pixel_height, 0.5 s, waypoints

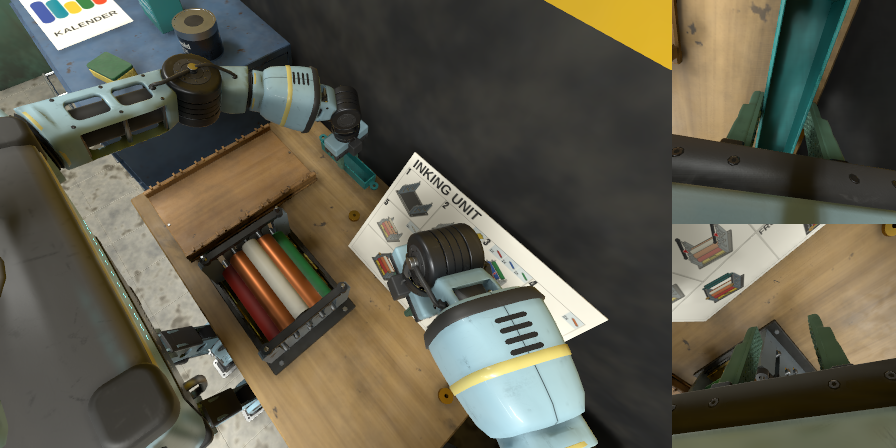R 149 564 137, 1 100 0, 30 0 -95, 50. L 63 715 564, 11 99 10, 75 -15 65, 42. Base. Camera 744, 4 89 45, 100 -4 0

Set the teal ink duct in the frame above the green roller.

R403294180 L328156093501500499490 B500500500
